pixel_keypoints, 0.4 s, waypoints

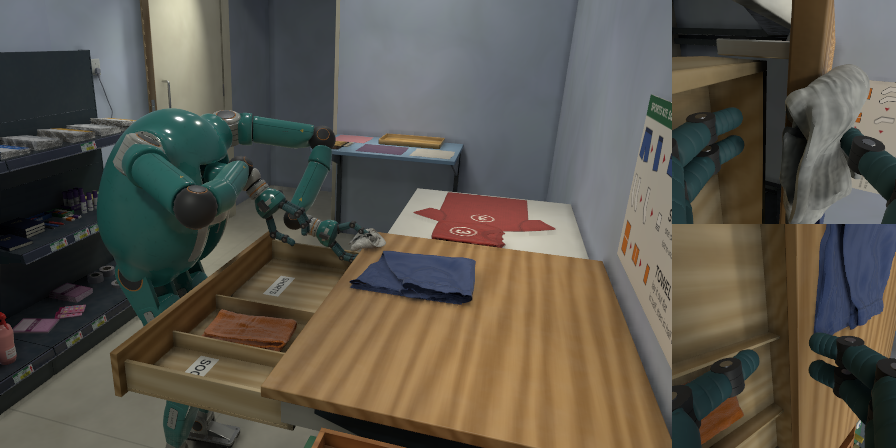R -105 30 1475, 65 75 6, 70 -58 -42, 37, tips 0 -27 145, 12 26 147, -12 26 147. L 79 72 1734, 91 38 -15, 29 -87 -39, 70, tips 0 49 146, 12 -38 147, -12 -38 147. Base. Camera 1476, 3 -94 -33

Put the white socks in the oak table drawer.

R432465500455523499467507501t500500500i500501500m500500500 L490509499528514500520546497t500501500i500508500m500508500 B500500500
